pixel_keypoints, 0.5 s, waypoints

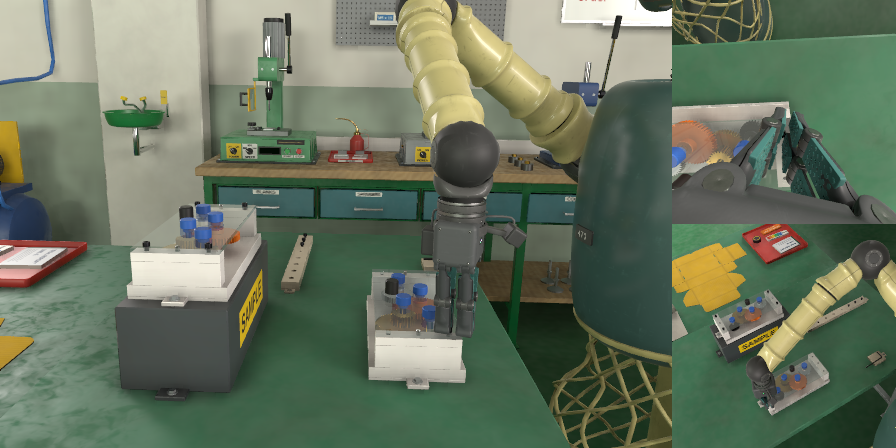R 165 134 821, 0 97 24, -37 23 -90, 8. Base. Camera 1271, 2 -97 -25

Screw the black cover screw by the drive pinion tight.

R622517495625636496608646496 B500500500
